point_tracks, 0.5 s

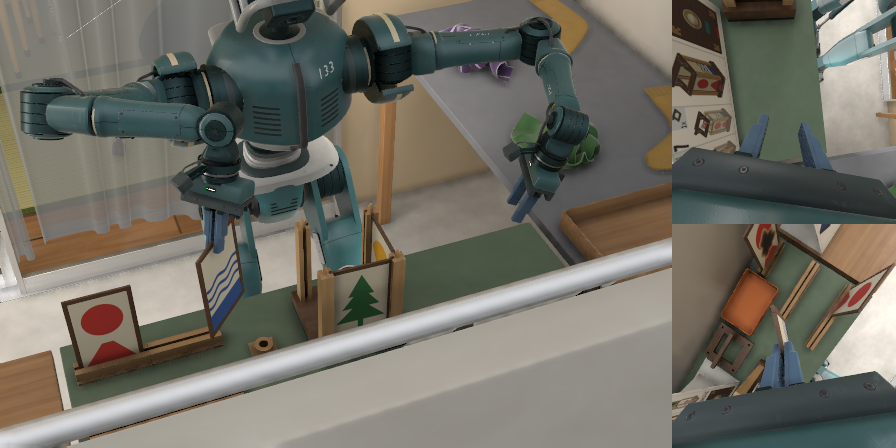R -200 33 1544, -10 90 41, -92 -25 31, 4. L 355 -32 1835, -34 71 62, -2 -66 75, 42. Base. Camera 1378, 0 -75 -66
0: (217.7, 176.0, 1.494)
1: (220.4, 244.9, 1.540)
2: (207.7, 241.2, 1.547)
10: (544.4, 160.9, 1.760)
11: (512.6, 196.4, 1.858)
12: (517.9, 217.0, 1.812)
base: (0.000, 0.000, 0.000)

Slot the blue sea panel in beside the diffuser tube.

0: (262.5, 123.1, 1.501)
1: (272.4, 192.9, 1.546)
2: (260.4, 192.9, 1.548)
10: (544.4, 160.9, 1.760)
11: (512.7, 196.4, 1.858)
12: (517.9, 217.0, 1.811)
